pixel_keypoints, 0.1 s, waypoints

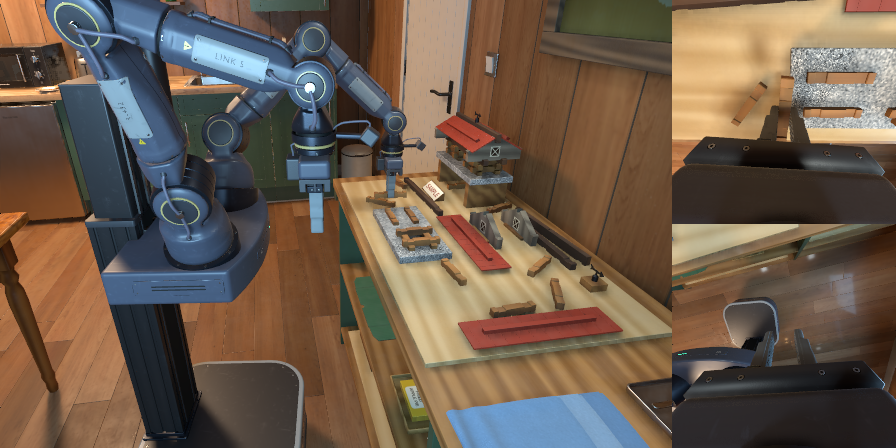R -31 -7 753, 2 90 44, 2 44 -90, 29. L 168 -99 1388, 1 89 45, 7 45 -89, 15. Base. Camera 610, -1 -90 -44

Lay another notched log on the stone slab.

R478389500481483500480502500 L560395484559453489557450480 B500500500
